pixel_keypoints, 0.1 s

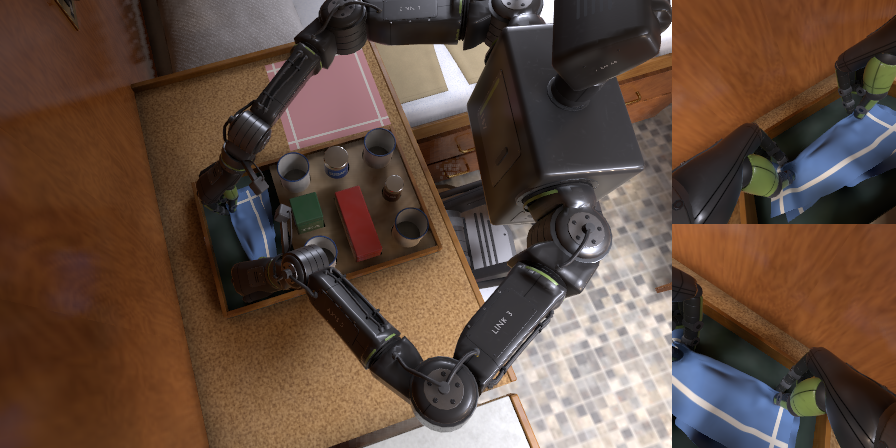R -238 -31 1007, 7 45 89, -93 36 -11, 0, tips 14 39 126, 16 53 126, 6 44 66, -10 43 58, -22 40 53. L -168 99 964, -6 10 99, 97 -22 8, 0, tips 15 -37 125, 17 -52 125, 6 -44 66, -10 -42 58, -22 -41 52. Base. Camera 969, 0 -32 -95

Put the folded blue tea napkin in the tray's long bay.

R374434500397475501384481500t501491499i499511500m500500505r500499504l500499503 L409570499423567499411571499t499507500i498488500m500501508r500501506l501502507 B500500500
